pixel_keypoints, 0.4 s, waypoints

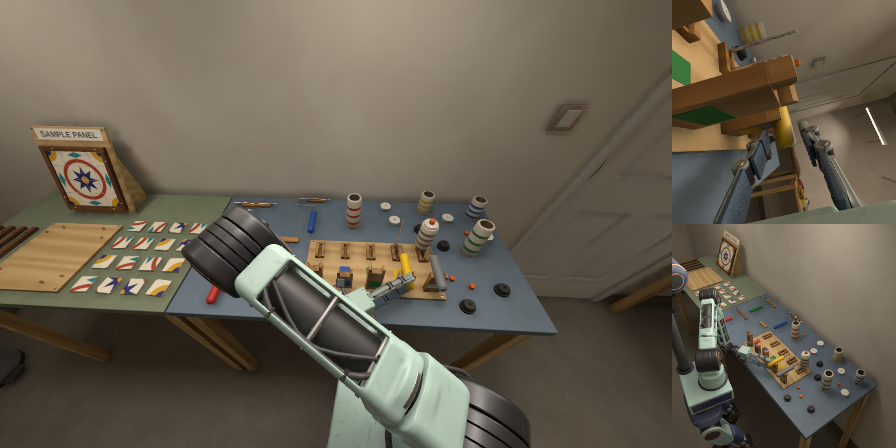R 194 174 638, 89 -32 32, 0 -70 -71, 48. Base. Camera 675, 0 -70 -72

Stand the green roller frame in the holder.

R477627436514611469520595467 B500500500
